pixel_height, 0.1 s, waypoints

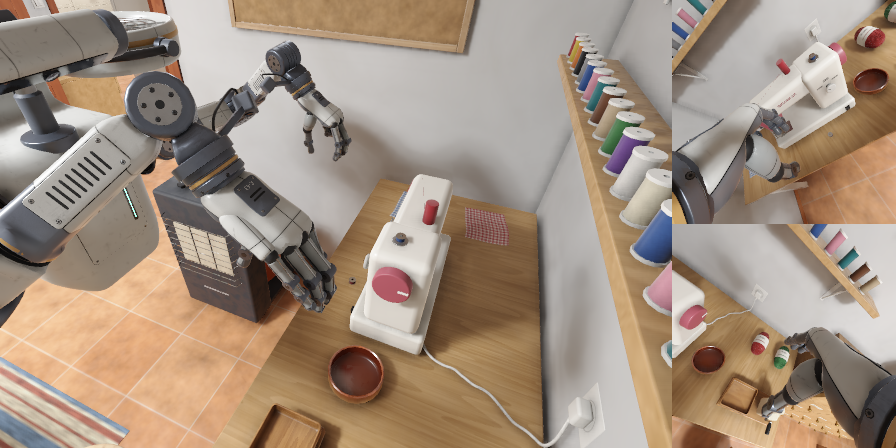R -58 324 305, 0 100 0, 92 0 -39, 96, tips 15 -12 123, 21 106 124, 4 106 125, -13 107 122, -28 104 102. L -21 403 782, 0 100 0, -92 0 39, 53, tips 15 -13 124, 24 -80 126, 6 -82 125, -10 -40 66, -21 -39 60. Camera 774, 1 63 78, 100 -2 0

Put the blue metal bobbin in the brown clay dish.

R281273452500500500500 L339165362500500500480t500490500i500508500m500511500r500500500l500500500
